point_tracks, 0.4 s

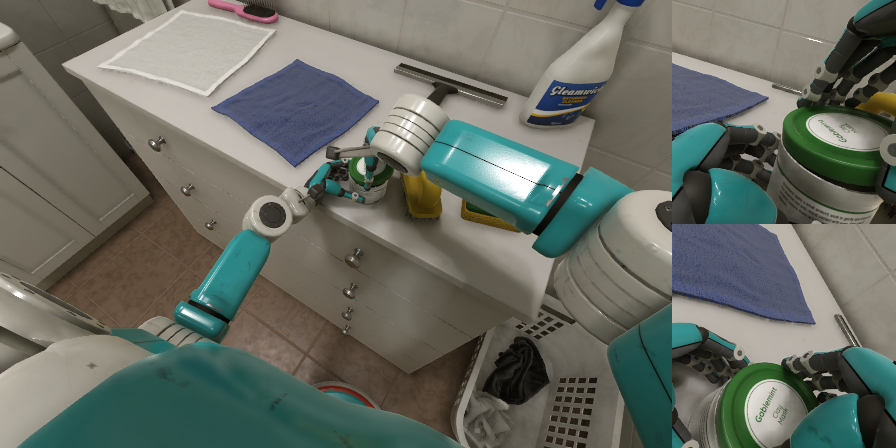R 48 -88 457, -13 48 87, 6 -87 49, 63, tips 9 -5 82, 15 69 82, 2 71 82, -8 69 80, -18 65 70. L 35 -69 492, 94 7 33, 8 90 -43, 50, tips 10 1 83, 16 -60 83, 3 -58 83, -7 -54 80, -17 -54 72. Camera 403, 0 -53 -85
0: (389.9, 99.0, 0.353)
1: (366.5, 187.3, 0.437)
2: (367.0, 144.4, 0.477)
3: (0.009, -0.005, 0.082)
4: (0.015, 0.069, 0.082)
5: (0.002, 0.071, 0.082)
6: (-0.008, 0.069, 0.080)
7: (-0.018, 0.065, 0.070)
10: (282.8, 171.2, 0.452)
11: (358.7, 199.3, 0.477)
12: (353.8, 163.2, 0.507)
13: (0.010, 0.001, 0.083)
14: (0.016, -0.060, 0.083)
15: (0.003, -0.058, 0.083)
16: (-0.007, -0.054, 0.080)
17: (-0.017, -0.054, 0.072)

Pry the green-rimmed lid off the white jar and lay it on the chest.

0: (391.0, 94.6, 0.348)
1: (367.2, 181.2, 0.435)
2: (367.6, 144.7, 0.469)
3: (0.009, 0.040, 0.076)
4: (0.013, 0.044, 0.084)
5: (0.004, 0.054, 0.082)
6: (-0.006, 0.057, 0.082)
10: (282.6, 171.0, 0.452)
11: (357.9, 195.2, 0.480)
12: (354.1, 166.7, 0.504)
13: (0.010, -0.044, 0.073)
14: (0.014, -0.033, 0.078)
15: (0.003, -0.045, 0.080)
16: (-0.007, -0.049, 0.079)
17: (-0.018, -0.054, 0.072)
